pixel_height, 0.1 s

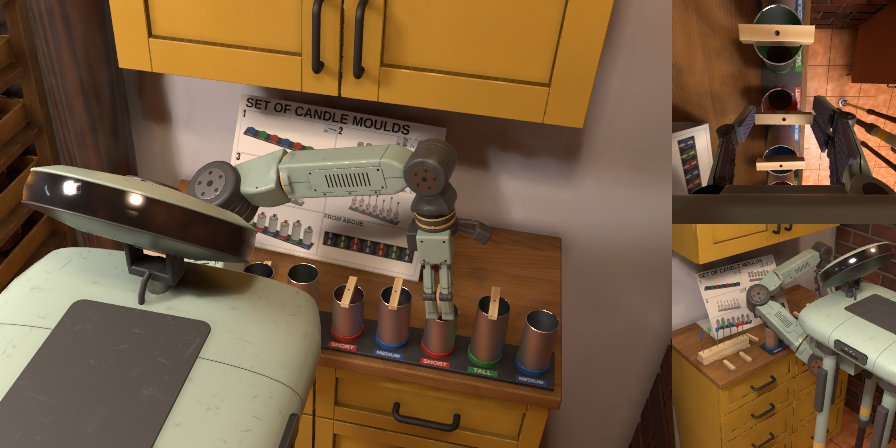R 203 882 983, 18 98 -7, -23 -3 -97, 71. Camera 1017, 2 60 80, 100 -3 0

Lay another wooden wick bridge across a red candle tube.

R447297128503498501487
